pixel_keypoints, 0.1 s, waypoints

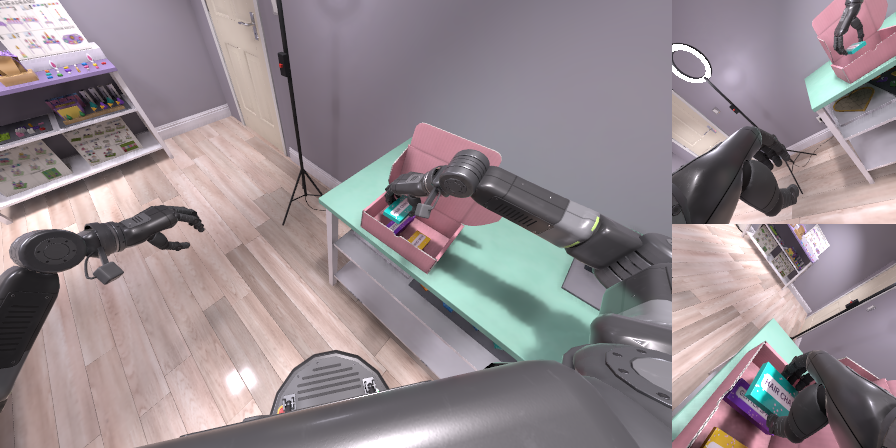R 189 -48 643, 14 48 86, -73 -54 42, 51, tips 15 15 124, 21 81 125, 4 81 126, -13 78 121, -28 76 110. L -360 30 557, 18 35 92, -50 84 -22, 34, tips 15 -22 124, 21 -71 125, 4 -72 125, -12 -72 121, -28 -74 110. Base. Head -10 50. Camera 1390, 1 -62 -79

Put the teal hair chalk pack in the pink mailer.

R571438541573484539558469529t500510499i500495500m500496499r500499500l500500500 L309489499349528501361505498t500500500i500500500m500501500r500500500l500500500 B501499500 E504499
